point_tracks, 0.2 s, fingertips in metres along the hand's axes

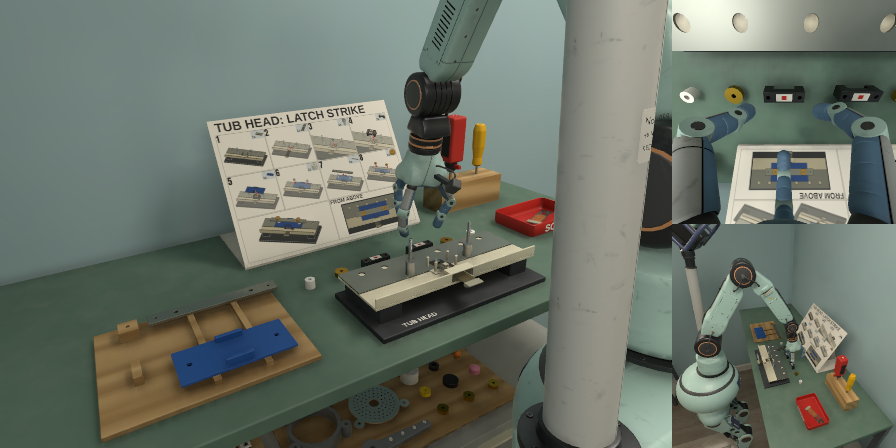R 155 -8 913, -3 86 51, -100 -5 1, 74, tips 0 -45 147, 39 22 146, -39 22 146. Base. Camera 422, -4 -92 -39
0: (421.2, 163.2, 0.851)
1: (436.9, 220.3, 0.912)
2: (389.7, 218.1, 0.913)
3 thumb: (0.000, -0.045, 0.147)
4 index: (0.039, 0.022, 0.146)
5 middle: (-0.039, 0.022, 0.146)
base: (0.000, 0.000, 0.000)

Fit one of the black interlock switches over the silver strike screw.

0: (420.7, 170.9, 0.858)
1: (435.9, 227.0, 0.919)
2: (389.9, 224.9, 0.920)
4 index: (0.038, 0.022, 0.146)
5 middle: (-0.038, 0.022, 0.146)
